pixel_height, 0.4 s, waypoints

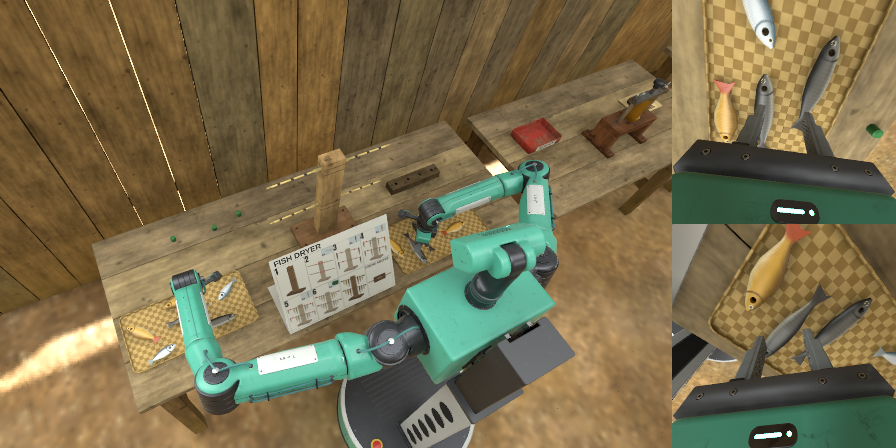R 416 1424 856, 0 100 0, 19 0 98, 48. L -340 1419 561, 0 100 0, 51 0 -86, 48. Base. Camera 1481, 6 84 54, 100 -8 0

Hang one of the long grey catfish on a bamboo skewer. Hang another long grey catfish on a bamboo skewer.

R417242056500399500500 L198310062500501500500 B500500500
